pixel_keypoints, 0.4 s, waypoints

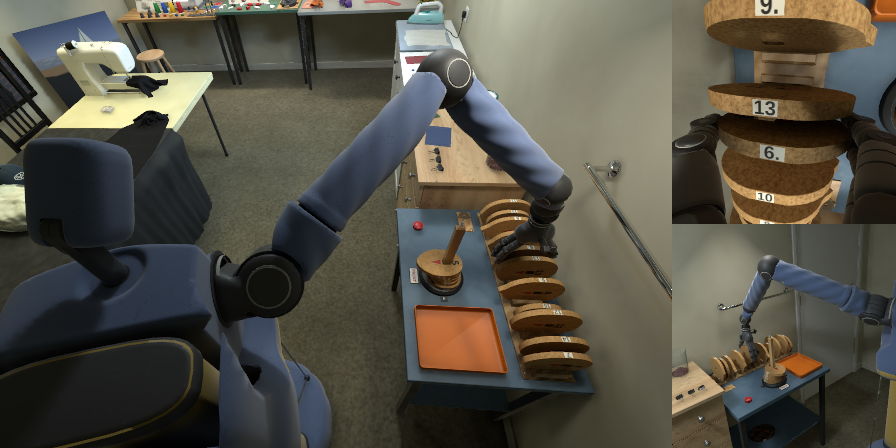R 660 110 1090, 19 63 75, -98 6 20, 152, tips 0 -92 176, 15 85 179, -15 91 177. Base. Camera 1060, -5 -64 -77

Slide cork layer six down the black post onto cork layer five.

R693466403713505403657512405t500519506i500492503m500482505 B500500500
